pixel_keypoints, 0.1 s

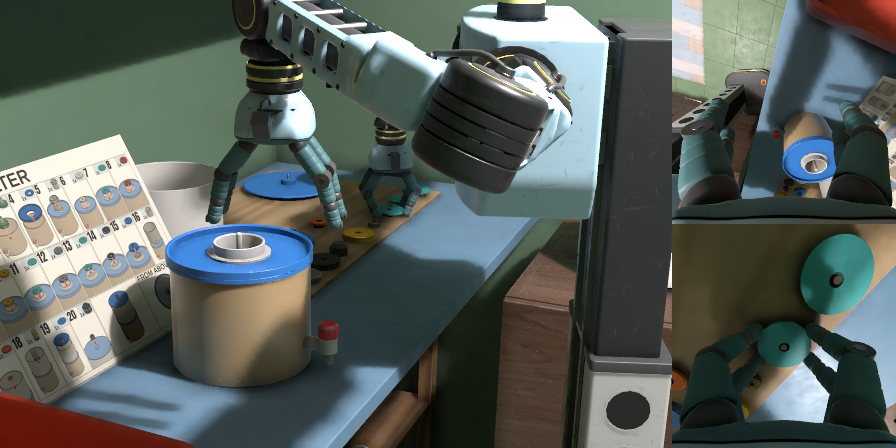R 106 -32 2072, 0 95 32, 98 -6 17, 42, tips 19 -29 131, 19 29 131, -19 30 131, -19 -29 131. L -65 -15 1144, 0 95 31, -99 -4 12, 112, tips 18 66 131, 19 -66 131, -19 -66 131, -19 66 131. Base. Camera 640, 1 -95 -31

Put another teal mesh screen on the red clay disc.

R553387500541475501563473499t500509498i500487497m500487497r500512497 L439316500i500500500m500500500r500500500 B500500500
